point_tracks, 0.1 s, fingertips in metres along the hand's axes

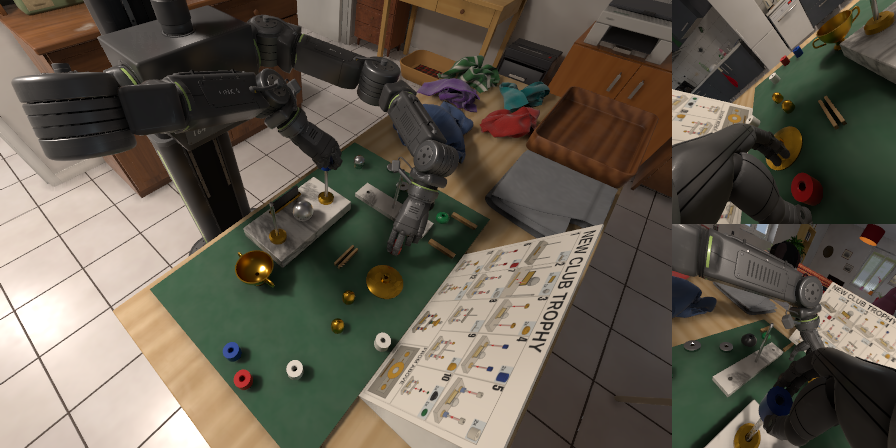R -22 -145 714, 10 40 91, 89 37 -26, 22, tips 13 20 104, 20 55 105, 5 54 105, -9 36 47, -18 35 43. L 147 35 730, -3 61 79, 45 -70 55, 54, tips 12 -5 105, 20 -72 106, 5 -72 105, -8 -34 55, -18 -33 50. Base. Camera 657, 3 -61 -79
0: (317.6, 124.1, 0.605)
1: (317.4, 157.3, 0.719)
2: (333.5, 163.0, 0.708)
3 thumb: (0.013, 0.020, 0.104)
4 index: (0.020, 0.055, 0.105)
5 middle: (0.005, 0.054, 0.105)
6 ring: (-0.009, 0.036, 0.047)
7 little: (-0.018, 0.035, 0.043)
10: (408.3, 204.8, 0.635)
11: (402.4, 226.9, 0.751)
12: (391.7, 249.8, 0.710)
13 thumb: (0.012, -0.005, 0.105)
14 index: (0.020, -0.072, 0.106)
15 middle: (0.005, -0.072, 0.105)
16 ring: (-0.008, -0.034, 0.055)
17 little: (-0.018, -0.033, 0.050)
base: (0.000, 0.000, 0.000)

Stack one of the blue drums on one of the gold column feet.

0: (317.8, 138.2, 0.628)
1: (320.5, 168.2, 0.742)
2: (330.4, 171.9, 0.735)
3 thumb: (0.014, 0.035, 0.100)
4 index: (0.019, 0.045, 0.103)
5 middle: (0.005, 0.048, 0.102)
6 ring: (-0.009, 0.037, 0.047)
10: (408.3, 204.9, 0.635)
11: (402.4, 226.9, 0.751)
12: (391.7, 249.9, 0.710)
14 index: (0.020, -0.073, 0.106)
15 middle: (0.005, -0.071, 0.105)
17 little: (-0.018, -0.033, 0.049)
